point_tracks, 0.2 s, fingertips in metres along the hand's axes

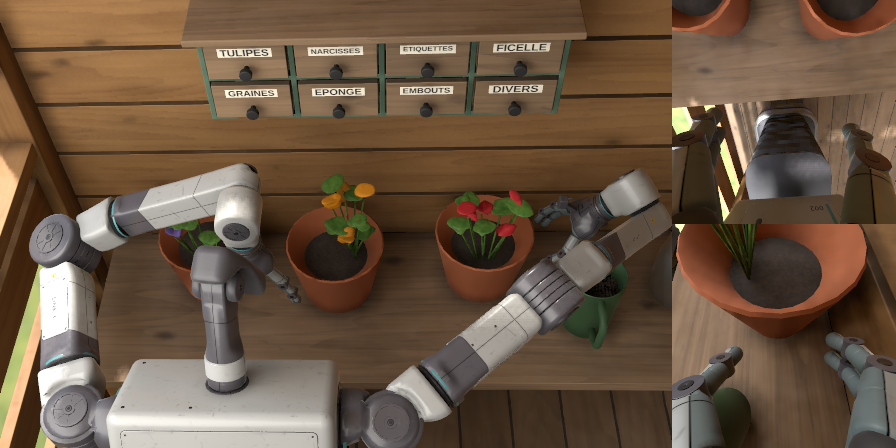R 449 35 1904, -59 43 69, 7 -82 57, 92, tips 0 -55 145, 12 54 146, -12 54 146. L -150 131 1674, 6 62 79, 99 9 -15, 126, tips 0 75 145, 12 -74 147, -12 -74 147. Camera 2260, -5 -62 -78
0: (587.2, 214.9, 1.821)
1: (545.5, 261.1, 1.872)
2: (541.9, 218.1, 1.936)
3 thumb: (0.000, -0.055, 0.145)
4 index: (0.012, 0.054, 0.146)
5 middle: (-0.012, 0.054, 0.146)
10: (246.9, 254.8, 1.580)
11: (293.4, 295.9, 1.663)
12: (218.4, 288.2, 1.685)
13 thumb: (0.000, 0.075, 0.145)
14 index: (0.012, -0.074, 0.147)
15 middle: (-0.012, -0.074, 0.147)

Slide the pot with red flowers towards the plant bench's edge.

0: (578.3, 219.3, 1.858)
1: (538.5, 265.1, 1.908)
2: (532.7, 222.9, 1.969)
3 thumb: (0.000, -0.054, 0.145)
10: (246.7, 254.9, 1.579)
11: (293.3, 296.0, 1.663)
12: (218.3, 288.3, 1.684)
